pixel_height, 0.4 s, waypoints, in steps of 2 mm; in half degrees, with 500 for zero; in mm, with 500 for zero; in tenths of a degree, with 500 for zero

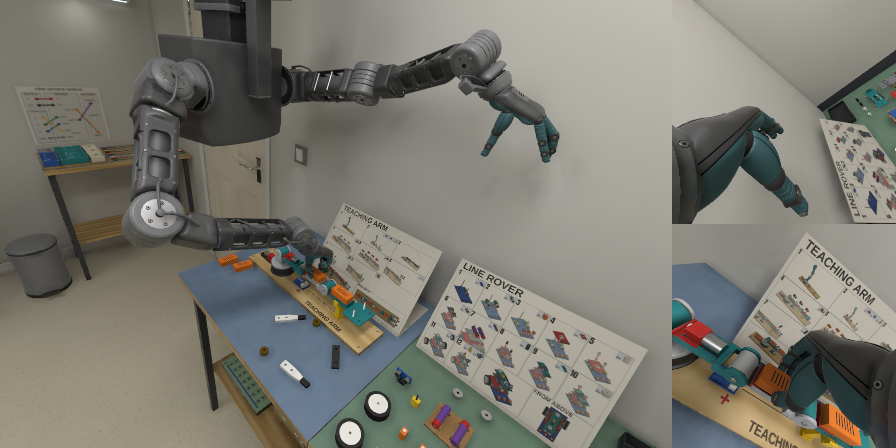R -3 628 821, 0 100 -1, 70 1 71, 25, tips 15 25 124, 23 65 125, 6 65 124, -10 43 56. L 407 139 658, 25 96 14, -84 14 52, 96, tips 15 12 123, 21 -106 124, 4 -106 125, -13 -107 122. Base. Camera 1591, 5 47 88, 100 -10 0

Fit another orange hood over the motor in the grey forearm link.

R316270484500500500486t502527491i499487496m499486495r500500500 L514153726500500501500t500500500i500500500m500500500 B500500500
